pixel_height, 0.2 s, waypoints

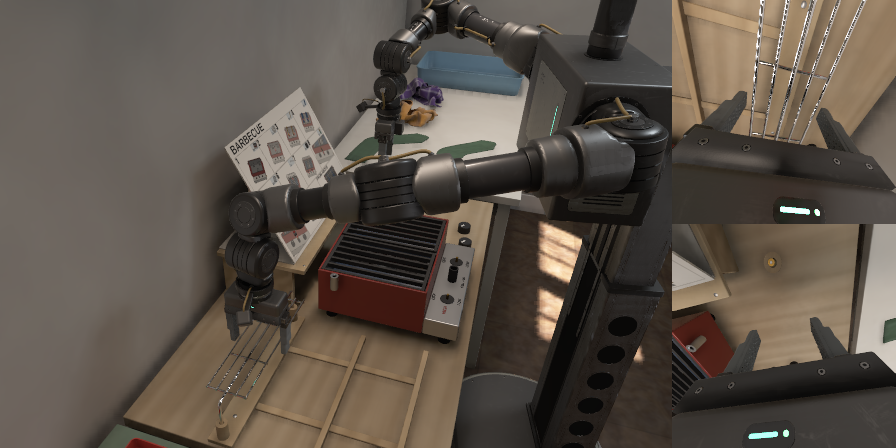R 155 667 1428, 0 100 0, 32 0 95, 70. L -138 763 775, 0 100 0, -95 0 32, 98. Base. Camera 859, 1 53 85, 100 -2 0

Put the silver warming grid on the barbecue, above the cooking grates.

R384155192500500500500 L259339096500500500470 B500500500
